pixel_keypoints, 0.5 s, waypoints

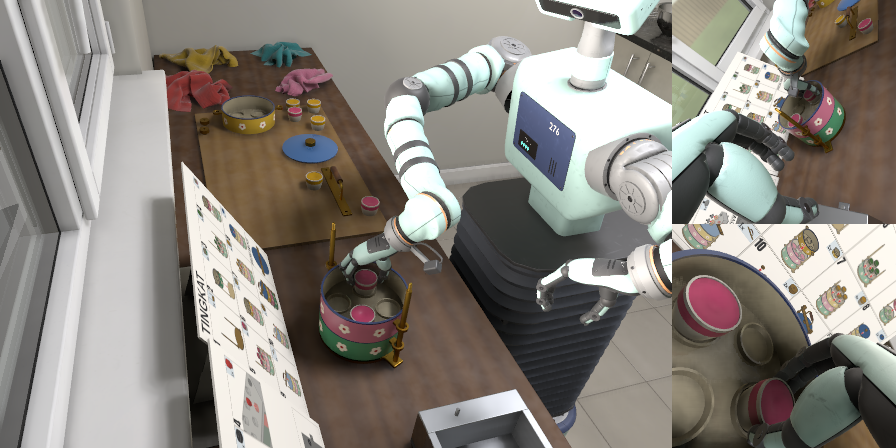R 55 103 992, -5 65 76, -100 -1 -6, 38, tips 13 12 104, 18 63 105, 4 63 106. L 318 116 720, -13 75 65, 86 41 -31, 38, tips 13 -14 104, 18 -65 105, 4 -65 105. Base. Camera 796, 5 -78 -62

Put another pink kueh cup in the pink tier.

R535515494545575495512575495t500497500i500503500m500502500 L770531500752641499707610501t500500500i500500500m500500500 B500500500
